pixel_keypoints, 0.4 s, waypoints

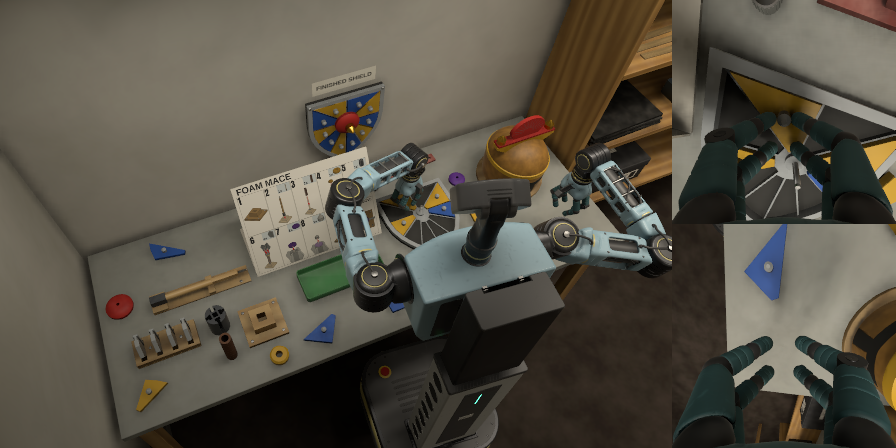R 700 -57 1699, 0 56 83, -53 -70 48, 22, tips 19 -19 131, 19 19 131, -19 18 131, -19 -19 131. L 230 -73 1830, 0 56 83, 74 -56 38, 15, tips 19 15 131, 19 -16 131, -19 -15 131, -19 15 131. Base. Camera 1515, 0 -56 -83

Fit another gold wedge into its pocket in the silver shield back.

R741434500733480499721462501i500500500m500500500r500501500 L572429497573458498564469496t500503500i500498500m500497500r500503500 B500500500
